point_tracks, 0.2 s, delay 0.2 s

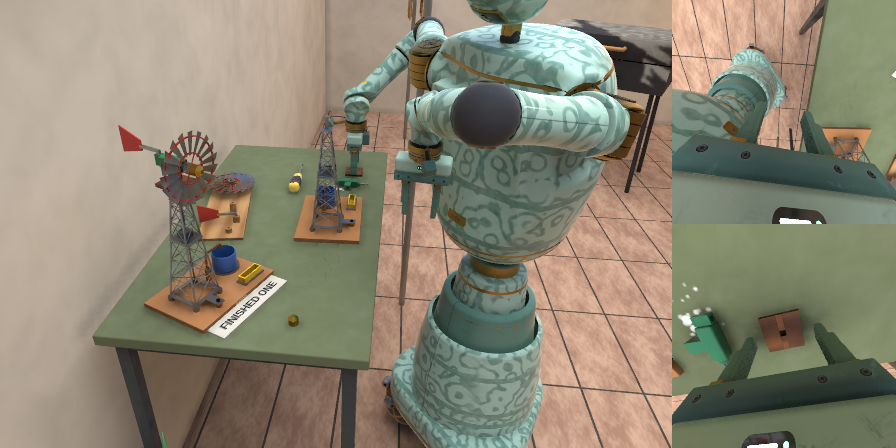R 61 -193 1692, 0 85 52, 10 -52 85, 80. L 177 -30 1102, -1 87 50, -96 -15 24, 50. Base. Camera 729, 0 -86 -51
0: (354.6, 129.2, 1.629)
1: (352.7, 170.6, 1.649)
2: (354.8, 157.6, 1.734)
10: (423.3, 156.3, 1.042)
11: (401.9, 206.6, 1.111)
12: (434.6, 211.1, 1.094)
base: (0.000, 0.000, 0.000)

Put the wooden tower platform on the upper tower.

0: (354.3, 134.2, 1.635)
1: (352.4, 175.4, 1.656)
2: (354.4, 162.2, 1.741)
10: (423.4, 156.2, 1.042)
11: (402.0, 206.6, 1.110)
12: (434.7, 211.1, 1.094)
